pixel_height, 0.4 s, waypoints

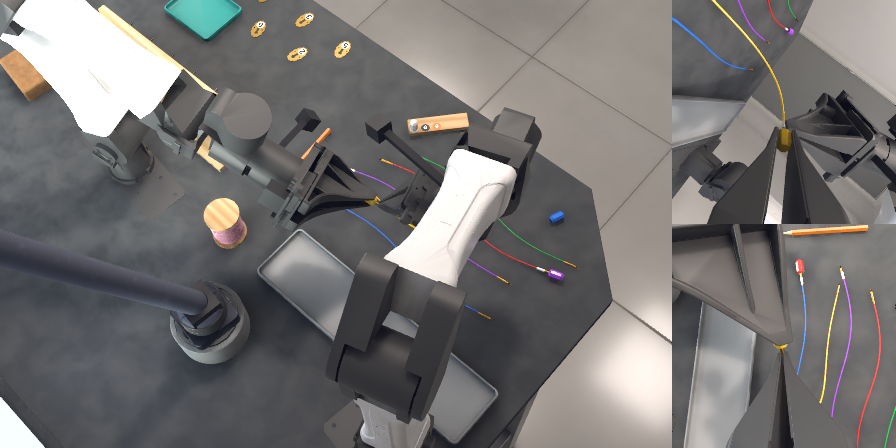R -24 937 501, -47 85 24, 47 1 88, 2. L -50 939 516, 82 38 -43, 48 -86 17, 11. Camera 1073, -8 89 45, 100 9 0

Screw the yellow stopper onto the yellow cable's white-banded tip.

R385203135500500500498 L365195134528513486498
